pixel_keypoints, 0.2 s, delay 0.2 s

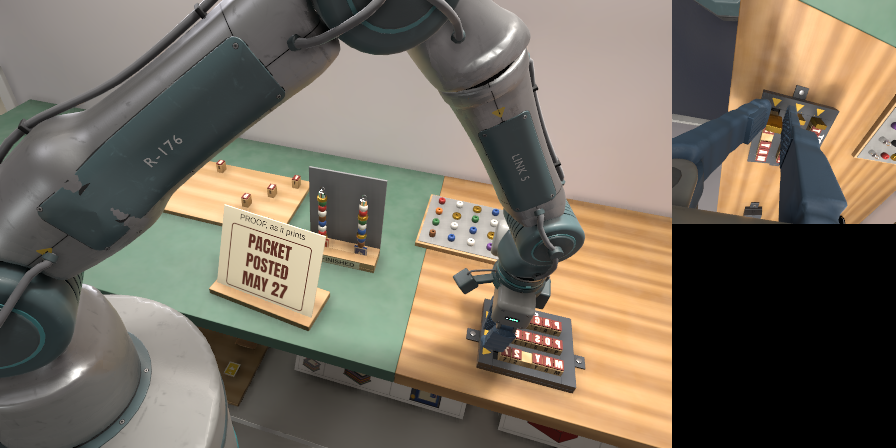R 252 166 756, 2 67 74, 30 -71 63, 18. Base. Camera 686, 2 -76 -65

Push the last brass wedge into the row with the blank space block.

R674594506654670507656644503 B500500500
